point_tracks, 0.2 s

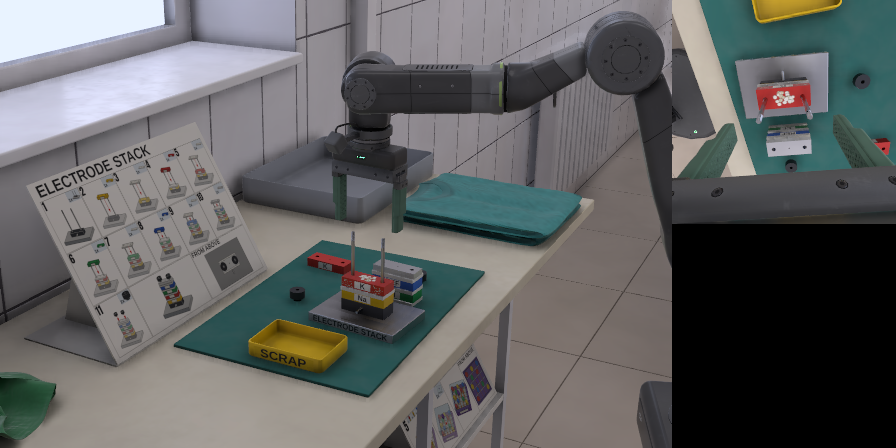R 52 -10 1591, 0 93 35, -84 -19 51, 94. Camera 739, 0 -94 -35
0: (368.7, 144.1, 1.548)
1: (398.9, 223.8, 1.562)
2: (337.5, 210.1, 1.620)

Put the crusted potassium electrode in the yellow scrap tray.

0: (368.7, 154.3, 1.553)
1: (398.8, 233.7, 1.567)
2: (337.6, 219.6, 1.625)
